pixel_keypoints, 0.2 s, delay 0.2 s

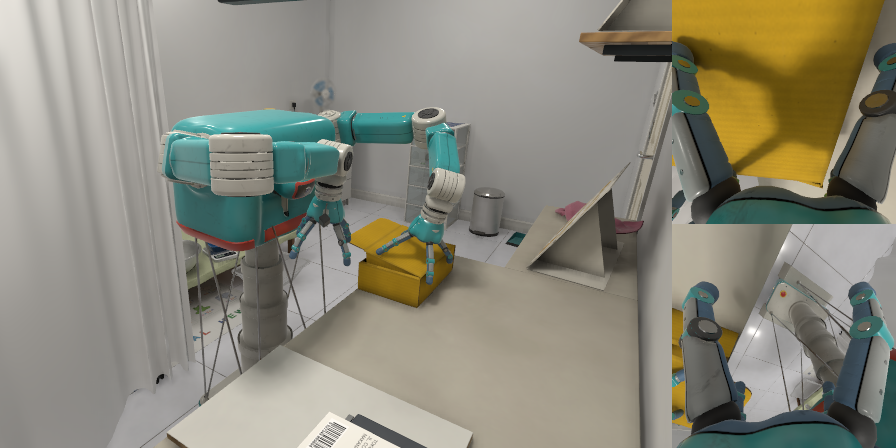R -33 55 986, -12 91 40, -67 -37 64, 126, tips 0 -83 117, 83 0 117, 0 83 117, -82 0 117. L 195 92 1077, -26 84 47, 95 13 28, 126, tips 0 96 106, 97 0 107, 0 -98 106, -96 0 108. Base. Camera 1327, 2 -94 -34

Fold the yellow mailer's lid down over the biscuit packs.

R499457565517543557478514557t500500500i500500500m500501500r500500501 L591494504602559501550552503t500500500i499500500m500501500r500500500 B500500500
